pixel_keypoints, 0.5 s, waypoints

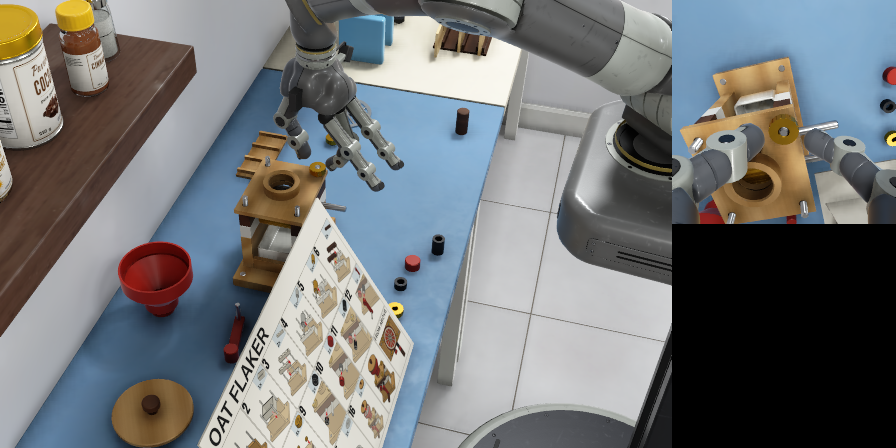R -29 -114 1479, 0 74 67, 85 36 -40, 31, tips 0 -28 175, 30 125 157, 0 26 178, -30 125 156. Base. Camera 1098, -1 -74 -67

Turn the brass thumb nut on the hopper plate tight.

R480305503467389503495406502t500499500i500501499m500501500r500500500 B500500500
